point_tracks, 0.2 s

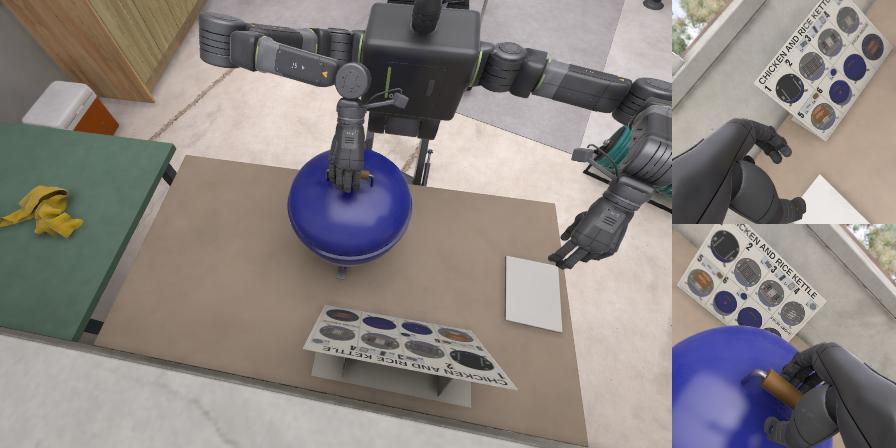R 44 -116 804, 2 44 90, -12 89 -43, 40, tips 15 20 124, 21 74 125, 4 74 125, -12 74 122, -28 77 109. L 493 51 711, 2 46 89, 55 -75 37, 49, tips 15 -15 125, 24 -79 126, 6 -79 126, -10 -40 66, -21 -39 60. Base. Camera 973, -3 -45 -89
0: (354.2, 143.8, 0.696)
1: (353.9, 165.9, 0.817)
2: (351.6, 186.0, 0.791)
3: (0.015, 0.020, 0.124)
4: (0.021, 0.074, 0.125)
5: (0.004, 0.074, 0.125)
6: (-0.012, 0.074, 0.122)
7: (-0.028, 0.077, 0.109)
10: (599.5, 221.2, 0.604)
11: (565.7, 234.5, 0.724)
12: (556.4, 259.1, 0.698)
13: (0.015, -0.015, 0.125)
14: (0.024, -0.079, 0.126)
15: (0.006, -0.079, 0.126)
16: (-0.010, -0.040, 0.066)
17: (-0.021, -0.039, 0.060)
base: (0.000, 0.000, 0.000)

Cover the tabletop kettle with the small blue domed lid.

0: (354.8, 135.2, 0.673)
1: (354.4, 159.1, 0.794)
2: (352.1, 179.7, 0.768)
3: (0.015, 0.019, 0.124)
4: (0.022, 0.073, 0.126)
7: (-0.027, 0.077, 0.109)
10: (599.6, 221.2, 0.604)
11: (565.7, 234.5, 0.724)
12: (556.5, 259.0, 0.698)
15: (0.006, -0.078, 0.125)
16: (-0.010, -0.040, 0.065)
17: (-0.021, -0.038, 0.059)
